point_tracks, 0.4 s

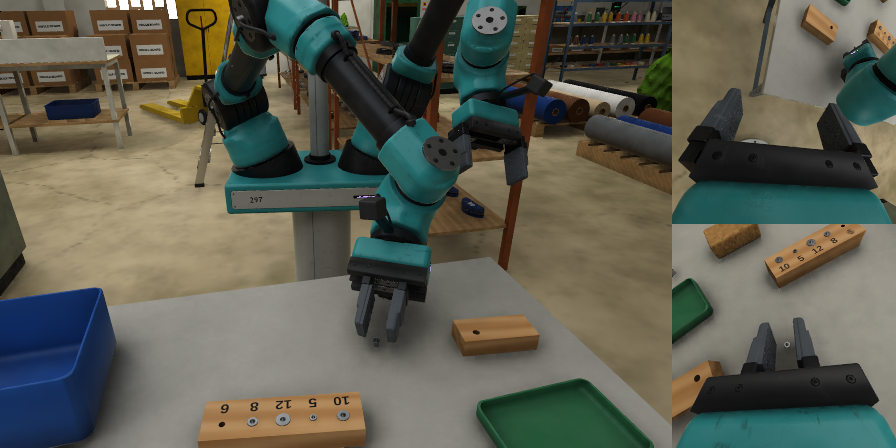R 48 117 537, -26 79 -55, -95 -13 27, 25. L 240 -85 715, -1 95 -31, -93 -12 -35, 94. Camera 369, -1 -90 -43
0: (396.0, 239.4, 0.603)
1: (395.4, 326.6, 0.531)
2: (357.9, 319.4, 0.543)
10: (482.2, 101.2, 0.752)
11: (458.4, 162.1, 0.695)
12: (517.9, 174.2, 0.735)

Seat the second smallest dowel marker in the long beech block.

0: (384.4, 226.0, 0.578)
1: (395.5, 322.9, 0.528)
2: (356.7, 319.0, 0.534)
10: (482.2, 101.2, 0.751)
11: (458.4, 162.1, 0.695)
12: (517.9, 174.2, 0.735)
